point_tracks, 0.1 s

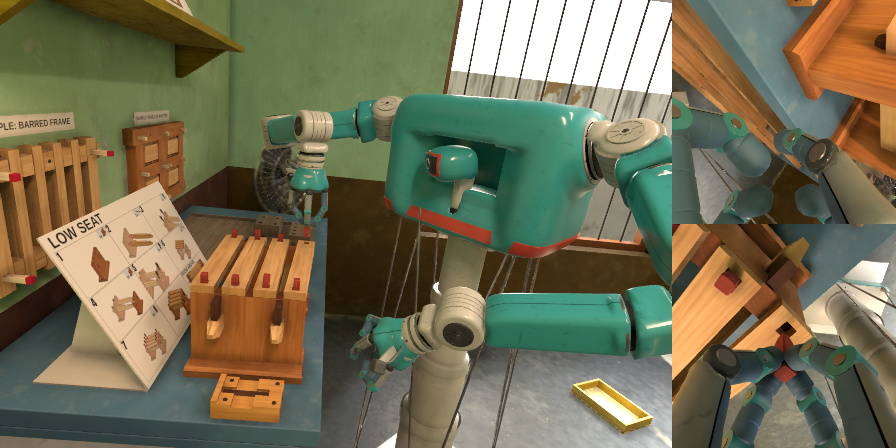R -67 -9 907, -8 95 30, 100 7 6, 5, tips 0 -9 122, 10 0 122, 0 10 122, -9 0 122. L 35 234 680, -68 46 57, -73 -47 -49, 6, tips 0 0 123, 19 0 91, 0 -19 91, -19 0 91. Base. Camera 505, 10 -95 -31
0: (309.5, 168.4, 0.871)
1: (300.8, 218.9, 0.906)
2: (311.7, 219.7, 0.908)
3: (0.000, -0.009, 0.122)
4: (0.010, 0.000, 0.122)
5: (0.000, 0.010, 0.122)
6: (-0.009, 0.000, 0.122)
10: (408.7, 336.1, 0.611)
11: (349.7, 353.9, 0.674)
12: (360.1, 358.3, 0.686)
13: (0.000, 0.000, 0.123)
14: (0.019, 0.000, 0.091)
15: (0.000, -0.019, 0.091)
16: (-0.019, 0.000, 0.091)
base: (0.000, 0.000, 0.000)

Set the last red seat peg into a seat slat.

0: (309.7, 169.5, 0.872)
1: (302.2, 220.0, 0.908)
2: (310.7, 220.6, 0.909)
3: (0.000, 0.009, 0.110)
4: (-0.016, 0.000, 0.103)
5: (0.000, -0.016, 0.102)
6: (0.017, 0.000, 0.102)
10: (408.7, 336.0, 0.611)
11: (349.8, 353.8, 0.674)
12: (360.1, 358.2, 0.687)
14: (0.019, 0.000, 0.092)
15: (0.000, -0.020, 0.091)
16: (-0.019, 0.000, 0.092)
